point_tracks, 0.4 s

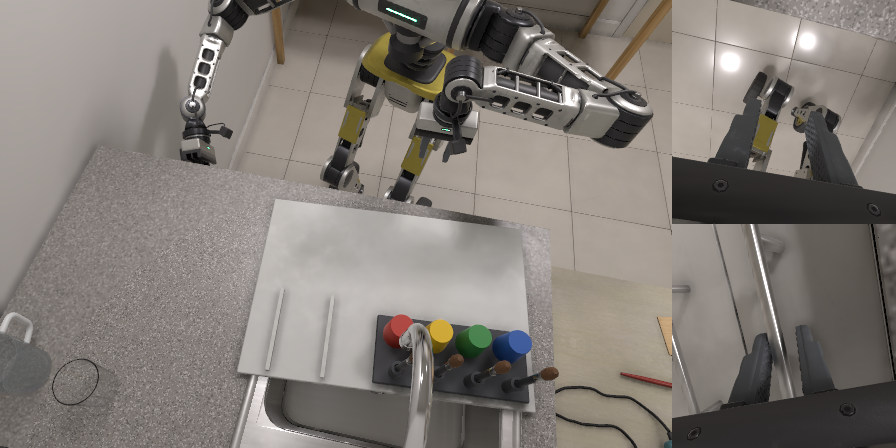R -333 -85 1106, 16 99 -4, -6 -3 -100, 22. L 209 -149 923, -3 46 89, -98 -19 7, 39. Base. Camera 1011, 3 -46 -89
0: (197.1, 143.1, 1.111)
1: (206.8, 190.2, 1.127)
2: (200.8, 188.5, 1.086)
10: (448.2, 114.0, 0.817)
11: (419.6, 150.0, 0.925)
12: (447.3, 155.1, 0.921)
base: (0.000, 0.000, 0.000)

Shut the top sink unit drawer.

0: (197.6, 141.8, 1.115)
1: (208.2, 189.0, 1.136)
2: (200.7, 186.6, 1.083)
10: (448.2, 113.9, 0.816)
11: (419.6, 149.9, 0.925)
12: (447.3, 155.0, 0.921)
base: (0.000, 0.000, -0.001)
